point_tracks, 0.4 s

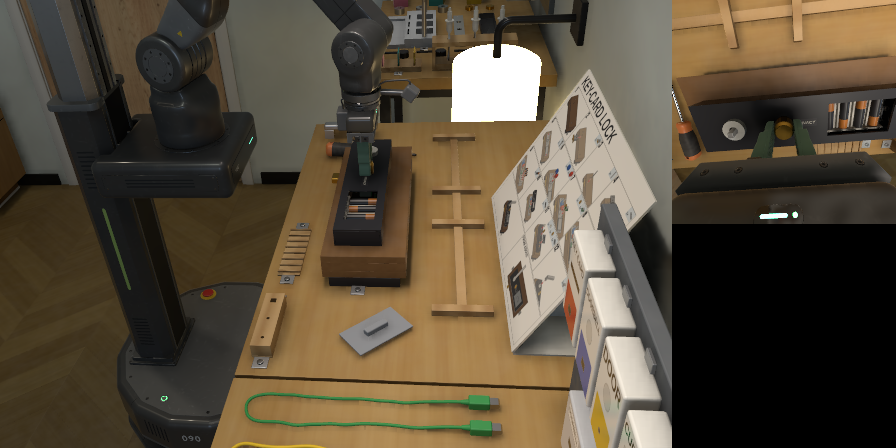R 55 -111 1235, 8 82 56, -13 57 -81, 26. Camera 721, -8 -82 -56
0: (361.2, 103.7, 1.168)
1: (365.9, 157.4, 1.254)
2: (363.7, 169.6, 1.217)

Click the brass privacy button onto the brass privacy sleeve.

0: (361.3, 102.4, 1.167)
1: (365.7, 157.3, 1.249)
2: (363.9, 167.2, 1.219)
